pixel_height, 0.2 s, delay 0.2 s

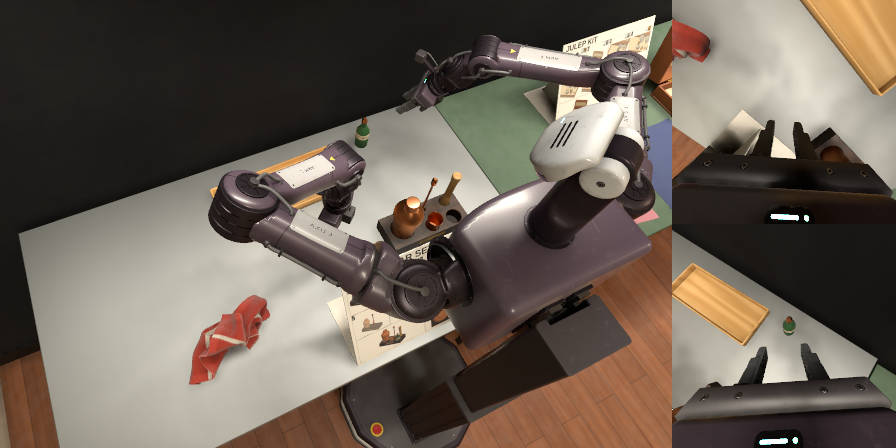R 255 988 929, -50 83 24, 42 -2 91, 47. L 58 1059 560, 0 100 0, 41 0 91, 26. Base. Camera 1260, 5 88 47, 100 -6 0

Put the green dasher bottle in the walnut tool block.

R378100221503513509499 L332227201500500500500 B500500500
